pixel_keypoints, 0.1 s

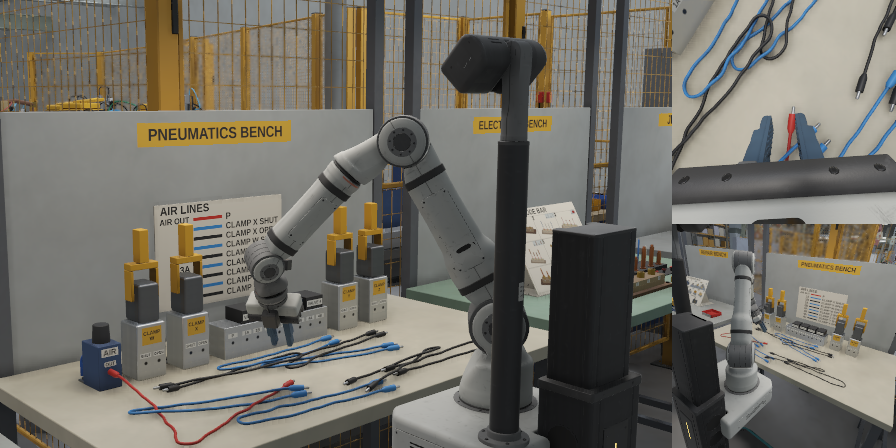R -117 252 1862, 13 79 61, 97 3 -24, 24. Base. Camera 633, 0 -99 -15

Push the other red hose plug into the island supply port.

R436613500436672500456674499 B500500500
